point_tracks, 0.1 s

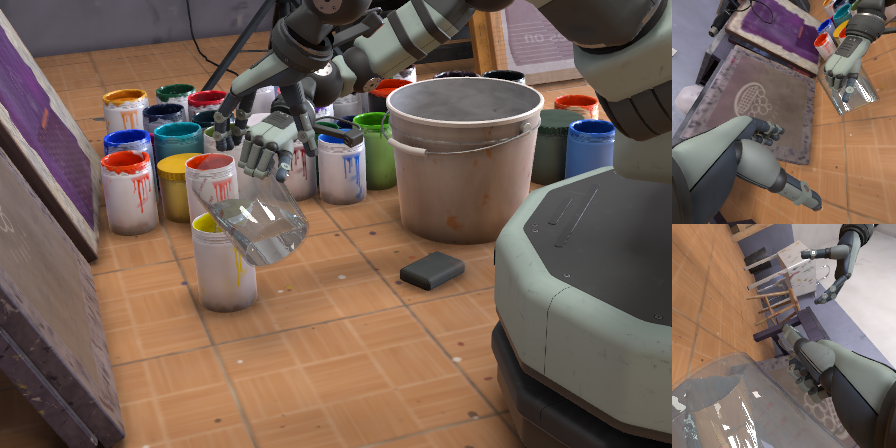R -111 -43 1260, -40 92 4, -28 -7 -96, 0, tips 56 80 66, 19 38 54, 4 37 50, -11 35 44. L -72 -90 1045, 4 91 41, 90 15 -42, 81, tips 13 10 103, 18 -89 104, 3 -89 105, -11 -90 102. Camera 710, -4 -91 -41
0: (287.5, 108.1, 1.255)
1: (255.0, 191.4, 1.270)
2: (249.6, 189.8, 1.251)
3: (0.056, 0.080, 0.066)
4: (0.019, 0.038, 0.054)
5: (0.004, 0.037, 0.050)
6: (-0.011, 0.035, 0.044)
10: (262.1, 35.0, 0.996)
11: (310.3, 147.2, 1.024)
12: (231.8, 137.3, 1.066)
13: (0.013, 0.010, 0.103)
14: (0.018, -0.089, 0.104)
15: (0.003, -0.089, 0.105)
16: (-0.011, -0.090, 0.102)

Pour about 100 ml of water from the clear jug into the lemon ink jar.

0: (286.8, 106.0, 1.255)
1: (254.3, 189.4, 1.270)
2: (248.9, 187.8, 1.251)
3: (0.054, 0.080, 0.067)
4: (0.019, 0.039, 0.052)
5: (0.005, 0.039, 0.048)
6: (-0.011, 0.038, 0.042)
10: (262.4, 34.8, 0.996)
11: (310.4, 147.0, 1.024)
12: (231.9, 137.0, 1.066)
